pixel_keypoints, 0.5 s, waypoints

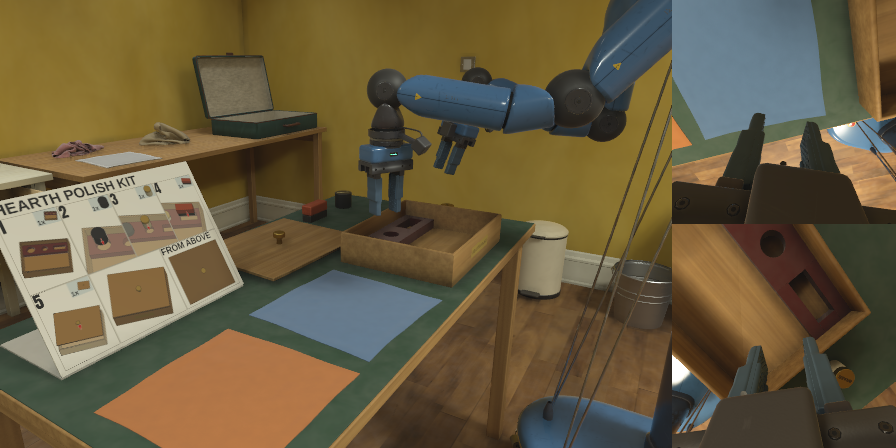R 286 -150 1378, -29 90 32, -47 -42 77, 36. L 96 -34 1031, 1 95 31, 87 -16 47, 36. Base. Camera 1245, -1 -95 -31

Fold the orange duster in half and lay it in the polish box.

R624348500 L549381501 B580626498
